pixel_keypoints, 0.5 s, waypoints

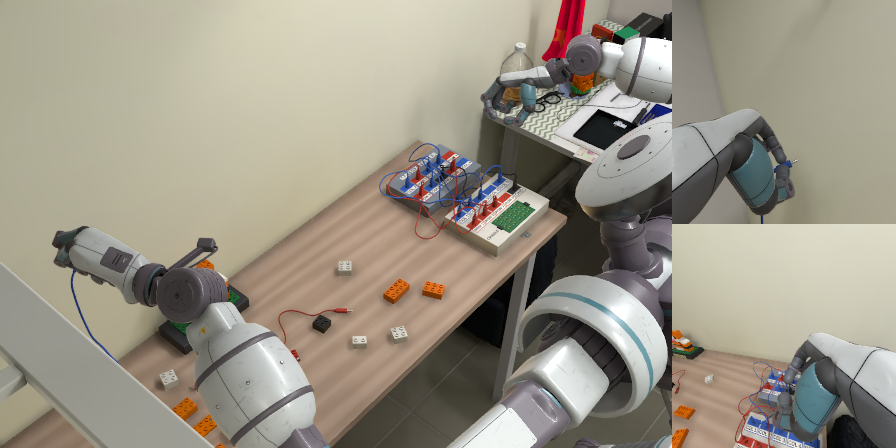R 401 -250 2151, -37 90 25, -75 -44 49, 7, tips 25 39 133, 26 77 135, 9 54 93. L -423 65 1419, -62 19 76, 70 57 43, 0, tips 25 -44 133, 27 -69 136, 9 -56 78. Camera 1560, -1 -73 -68

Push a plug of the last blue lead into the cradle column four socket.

R681279500667351499655343501t500499500i500500500m500500500 L334482544307506542297491542t501490496i502509495m500500500
